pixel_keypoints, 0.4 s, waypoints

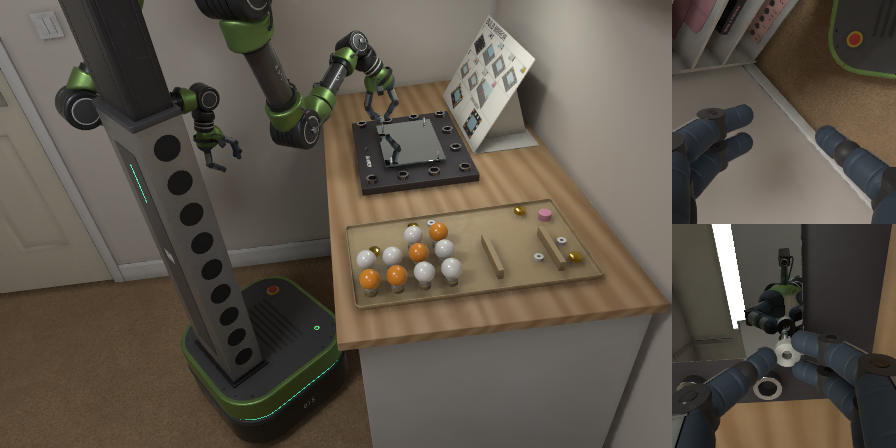R 143 -338 1581, 12 78 61, -99 14 2, 10, tips 0 -14 146, 12 14 146, -12 13 146. L -351 -207 1667, 41 54 74, -65 74 -19, 46, tips 0 32 145, 12 -31 147, -12 -30 147. Base. Camera 1594, -12 -79 -61

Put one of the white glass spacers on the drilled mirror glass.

R543288505548342505543343505t500503498i500498499m500497500 L372369500385418499401392501t500501500i500500500m500500500
